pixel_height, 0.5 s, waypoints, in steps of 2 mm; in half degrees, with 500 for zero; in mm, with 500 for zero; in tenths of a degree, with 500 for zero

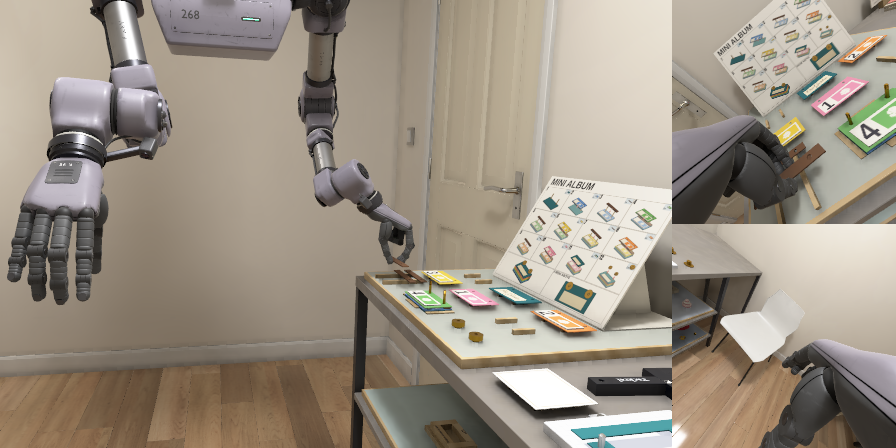R -287 163 602, 0 100 0, 23 0 -97, 96, tips 15 -12 123, 26 105 124, 5 106 125, -16 106 122, -40 102 103. L 153 273 1261, 4 100 1, -98 4 -21, 12, tips 15 -33 125, 22 -60 125, 5 -59 125, -12 -42 58, -27 -38 53. Base. Camera 1154, 0 15 99, 100 -3 0

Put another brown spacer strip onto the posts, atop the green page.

R083275496 L424266443500499500488t500491498i500504498m500504499r500501500l500500500 B500500500
